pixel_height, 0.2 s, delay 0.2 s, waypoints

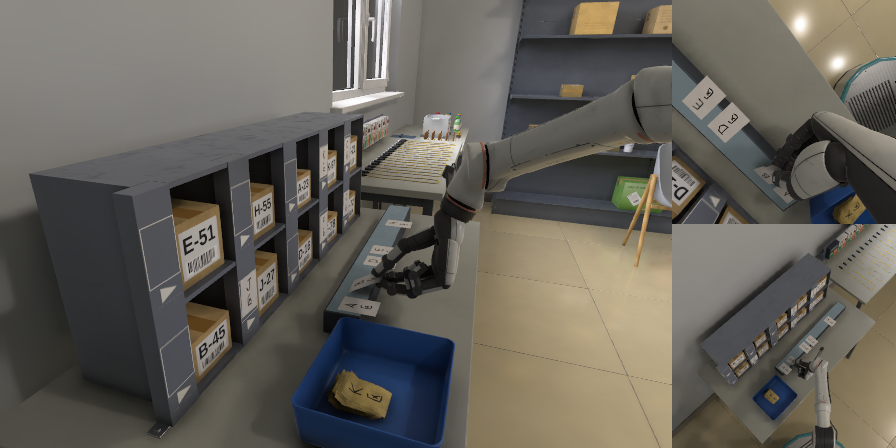R 104 399 740, -87 48 10, 48 88 -4, 0, tips 22 55 176, 33 75 178, 9 75 178, -14 57 91, -30 55 83. Base. Camera 485, 0 36 93, 100 -1 0

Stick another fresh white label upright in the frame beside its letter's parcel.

R369263136502500511500t500500500i501499501m500501500r500500500l500500500 B500501500
